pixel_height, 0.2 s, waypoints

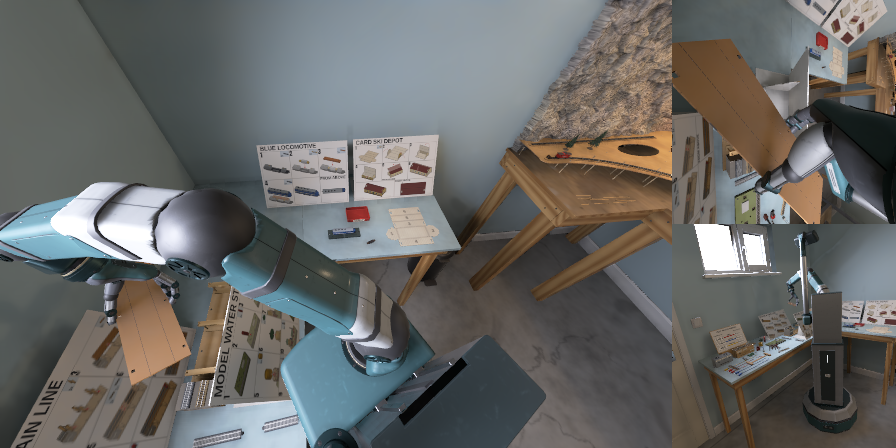R -430 515 175, -6 85 -53, 68 42 60, 88, tips 15 -5 124, 21 99 126, 4 97 126. Base. Camera 858, 0 78 62, 100 0 0

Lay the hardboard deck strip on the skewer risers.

R143305331506516492485t500510501i500496502m500494499 B500500500
